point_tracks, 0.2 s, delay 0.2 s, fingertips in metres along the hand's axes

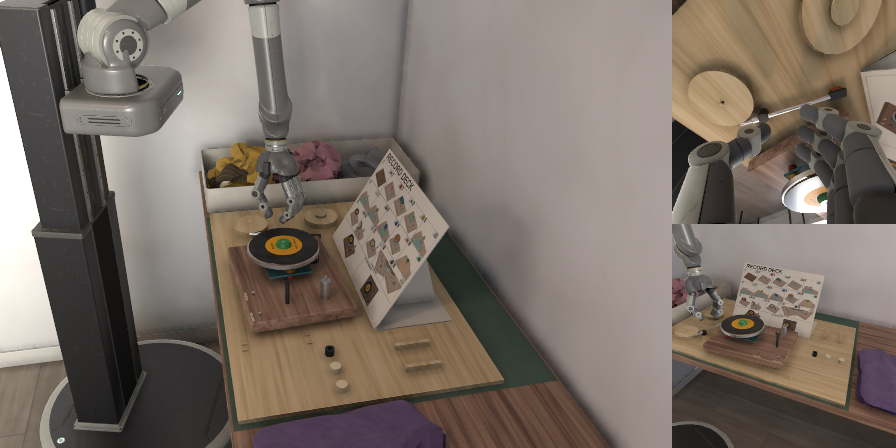R -160 -34 1765, 0 95 31, 93 11 -35, 35, tips 0 -30 175, 30 28 178, 0 28 178, -30 28 178. Base. Camera 959, 3 -86 -50
0: (275.8, 168.3, 1.727)
1: (268.2, 209.6, 1.774)
2: (286.1, 211.8, 1.755)
3 thumb: (0.000, -0.030, 0.175)
4 index: (0.030, 0.028, 0.178)
5 middle: (0.000, 0.028, 0.178)
6 ring: (-0.030, 0.028, 0.178)
base: (0.000, 0.000, 0.000)

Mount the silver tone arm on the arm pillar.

0: (271.6, 171.9, 1.712)
1: (267.6, 209.8, 1.779)
2: (272.0, 215.6, 1.746)
3 thumb: (0.000, -0.026, 0.175)
4 index: (0.030, 0.027, 0.178)
5 middle: (0.000, 0.025, 0.178)
6 ring: (-0.030, 0.026, 0.178)
